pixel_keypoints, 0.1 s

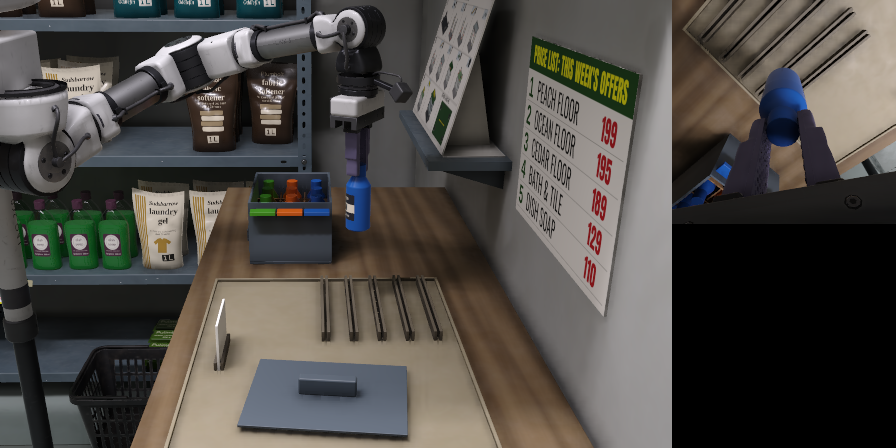R 36 -96 1210, 0 94 34, -45 30 -84, 23. Base. Camera 587, 1 -94 -34

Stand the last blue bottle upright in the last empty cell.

R510297541513399531507402548 B500500500
